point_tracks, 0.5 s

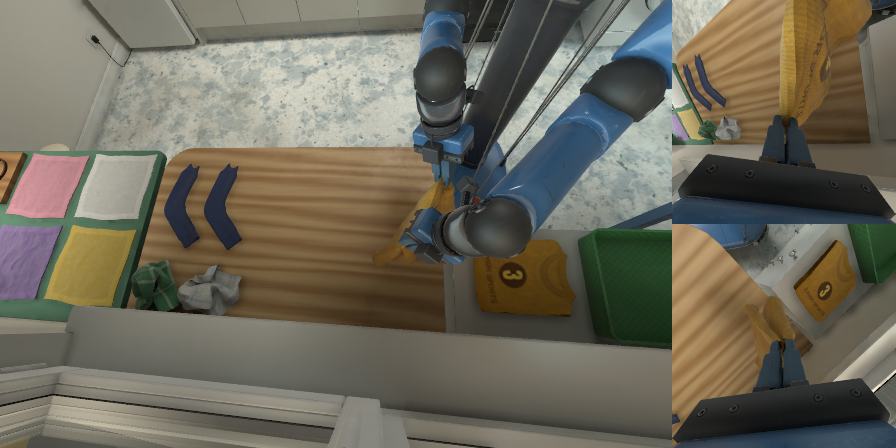R 225 -99 628, 30 57 76, 74 37 -57, 8. L 145 32 595, -26 12 96, 80 59 14, 8. Base. Camera 1028, -12 -32 -94
0: (441.0, 128.7, 0.537)
1: (436.9, 173.7, 0.636)
2: (449.5, 177.4, 0.620)
10: (446.0, 234.1, 0.480)
11: (414.0, 243.4, 0.597)
12: (403.2, 235.2, 0.593)
base: (0.000, 0.000, 0.000)

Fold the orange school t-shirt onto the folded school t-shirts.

0: (435.8, 126.0, 0.540)
1: (433.2, 171.4, 0.638)
2: (445.3, 174.8, 0.623)
10: (440.3, 230.1, 0.482)
11: (410.0, 240.6, 0.599)
12: (399.0, 232.2, 0.595)
base: (0.001, 0.003, -0.013)
